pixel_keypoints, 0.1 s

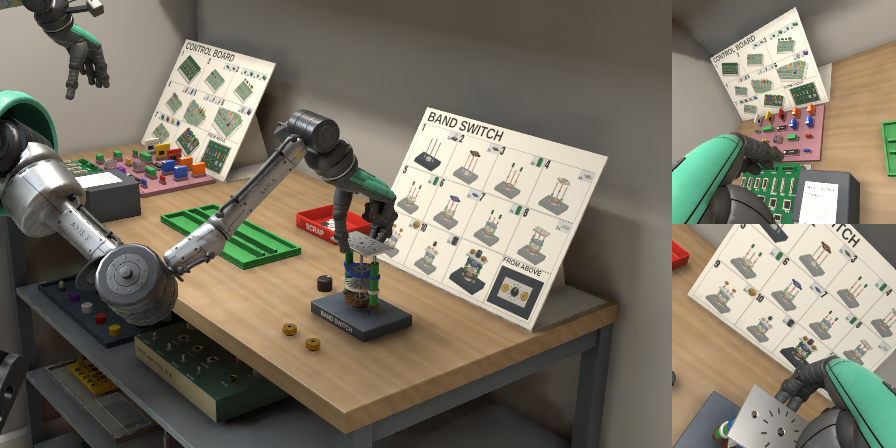R 39 26 1520, -1 94 34, 80 -20 57, 49, tips 14 14 124, 24 78 125, 7 79 125, -10 43 56, -22 42 51. L -482 -265 1868, -1 94 34, -32 32 -89, 96, tips 15 12 123, 21 -106 124, 4 -106 125, -13 -107 122, -28 -104 102. Base. Camera 1525, 1 -94 -34

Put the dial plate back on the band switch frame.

R525416500510530503537520498t502515498i499493499m500492498r500500500l501499501 L247203500 B500500500
